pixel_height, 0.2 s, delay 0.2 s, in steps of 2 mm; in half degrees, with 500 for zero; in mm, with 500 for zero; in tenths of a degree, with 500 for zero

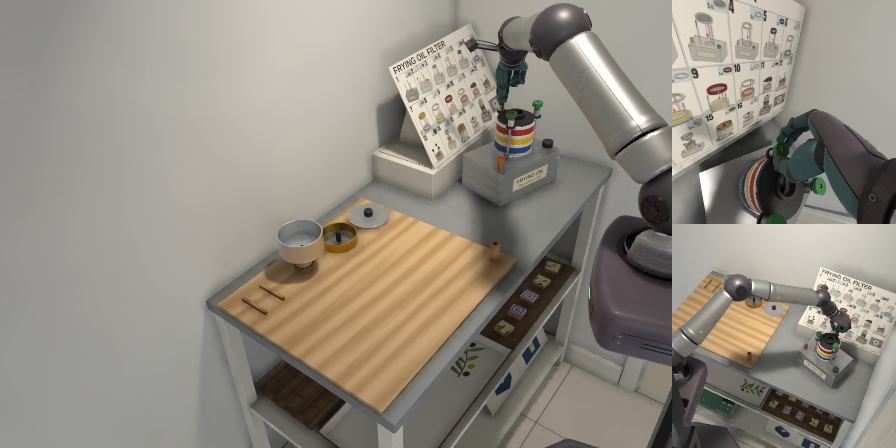R 398 658 1437, -2 100 -1, 28 2 96, 19, tips 15 33 123, 24 67 125, 6 67 125, -10 40 60, -21 39 55. Base. Camera 1769, -5 59 81, 100 8 0

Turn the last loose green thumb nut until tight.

R502096556500586497485t501506498i500496499m500495499r500501497l500501498 B500500500
